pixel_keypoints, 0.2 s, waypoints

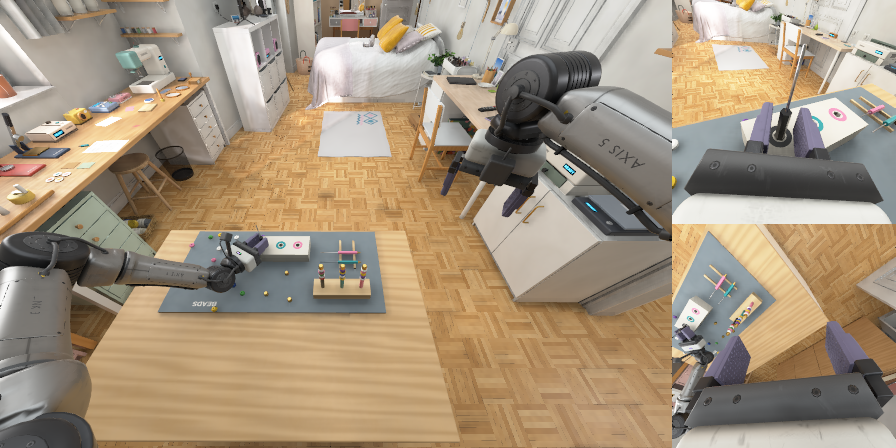R 256 -53 406, 0 66 75, 85 40 -35, 94. L -259 59 769, 50 -59 64, 86 38 -33, 28. Base. Camera 700, 0 -66 -75

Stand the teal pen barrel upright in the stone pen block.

R679359500 L394564488427530489417522489 B500500500
